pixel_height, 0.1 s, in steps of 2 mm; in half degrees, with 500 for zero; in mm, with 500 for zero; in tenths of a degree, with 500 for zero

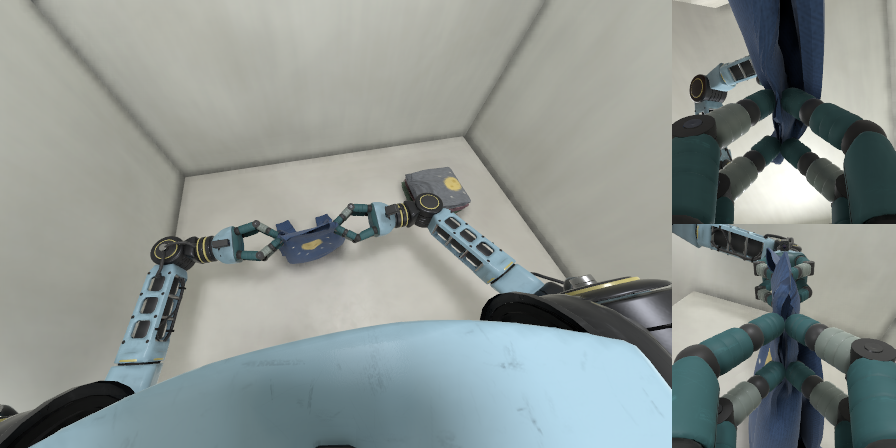R 8 477 266, -98 4 -19, -19 -30 93, 0, tips 20 -7 130, 19 8 131, -19 8 131, -19 -7 131. L -143 477 234, 98 4 21, -18 -30 94, 0, tips 20 5 131, 19 -11 132, -19 -10 133, -19 5 130. Base. Camera 1479, 0 87 50, 100 0 0

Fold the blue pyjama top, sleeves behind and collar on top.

R341242487509499499500t499530479i500457463m500458462r500542461 L278254487508501504501t498468476i500546461m500545460r500459463 B500500500
